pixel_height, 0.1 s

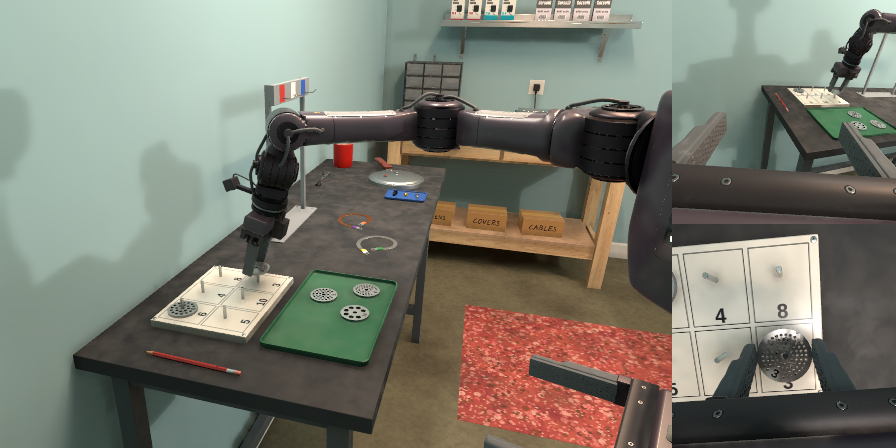R -158 436 904, -25 97 6, 26 0 96, 53. L 170 303 345, -80 7 59, 59 -6 80, 110. Camera 495, 1 36 93, 100 -2 0

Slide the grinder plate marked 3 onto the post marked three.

R255262058500500500490 L522405192500500500500
